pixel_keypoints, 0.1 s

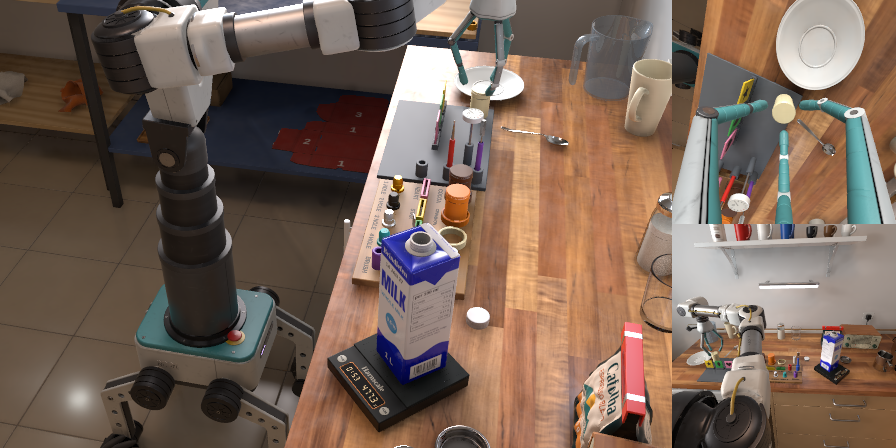R 292 -283 1571, 0 78 63, 95 19 -23, 55, tips 0 -35 200, 29 17 200, -29 17 200. Base. Camera 1770, 0 -77 -63

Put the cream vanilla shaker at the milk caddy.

R652201498623281499665290498t500496500i505503499m495503499 B500500500
